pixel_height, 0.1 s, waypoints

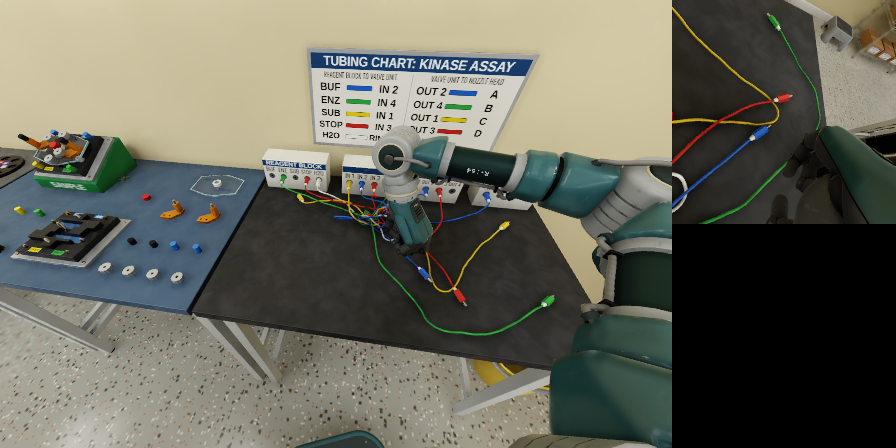R 139 437 357, -25 96 15, 70 29 -65, 10, tips 18 29 107, 18 65 108, 6 43 74, -10 40 66, -21 39 60. Base. Head -12 46. Camera 536, 0 72 69, 100 0 0

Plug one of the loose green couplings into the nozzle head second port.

R409253101501506491501t500500500i500500499m500500500r500501499l500500500 B500500500 E498500
